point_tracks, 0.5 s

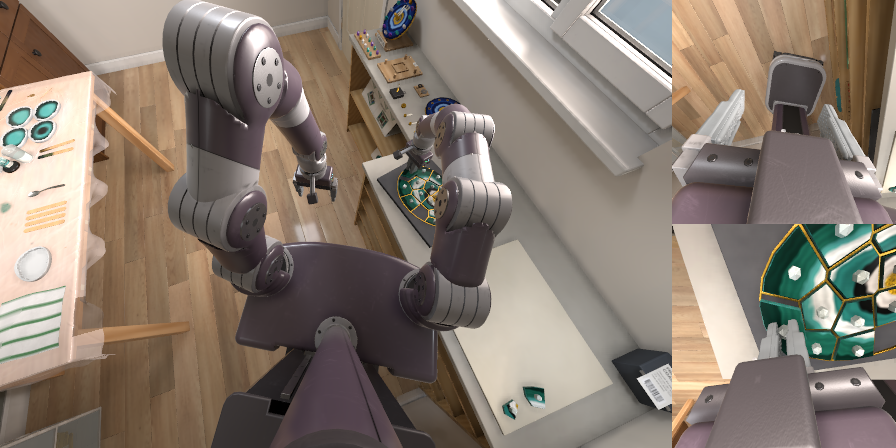R 304 -225 900, 8 34 94, 51 80 -33, 12. L -59 -96 704, 0 36 93, 99 16 -6, 94. Base. Camera 1587, 0 -36 -93
0: (418.8, 147.7, 0.788)
1: (408.3, 164.3, 0.905)
2: (413.2, 170.0, 0.895)
10: (312.8, 170.3, 0.592)
11: (334.2, 195.3, 0.701)
12: (298.6, 189.8, 0.708)
base: (0.000, 0.000, 0.000)

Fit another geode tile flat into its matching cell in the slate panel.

0: (417.7, 149.6, 0.798)
1: (408.2, 166.7, 0.914)
2: (411.3, 170.2, 0.907)
10: (312.9, 170.4, 0.592)
11: (334.2, 195.3, 0.701)
12: (298.7, 189.8, 0.708)
